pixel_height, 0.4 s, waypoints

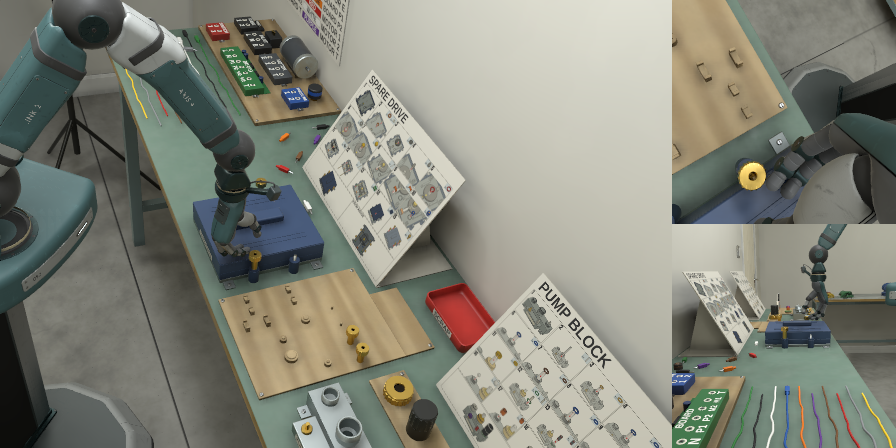R -50 1026 1059, 45 80 39, -60 60 -52, 25, tips 15 25 124, 24 62 124, 6 68 125. Base. Camera 1109, 8 67 74, 99 -12 0

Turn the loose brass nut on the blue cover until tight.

R245250082500398500503t500500500i500506502m500500500
